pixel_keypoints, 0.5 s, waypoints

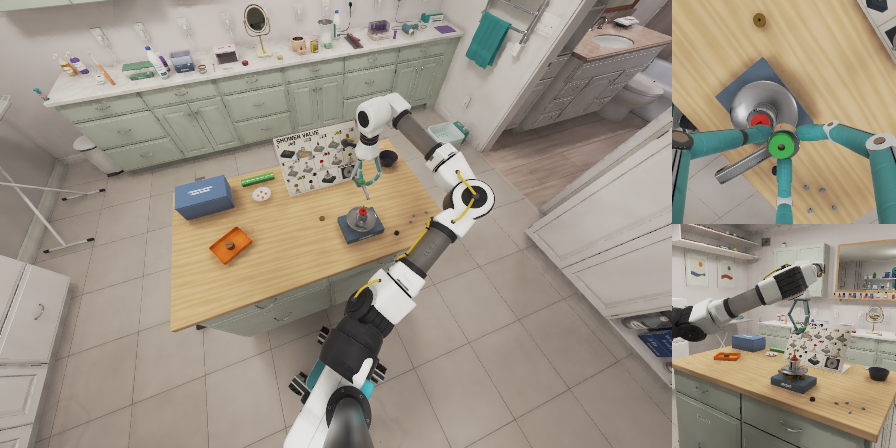R 107 -168 901, 0 51 86, 74 -57 34, 26, tips 0 -20 198, 16 10 199, -16 10 199. Base. Head -59 58. Camera 1839, 0 -52 -85

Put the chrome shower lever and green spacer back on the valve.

R531438547525470543529463539t500519493i475483489m524486490
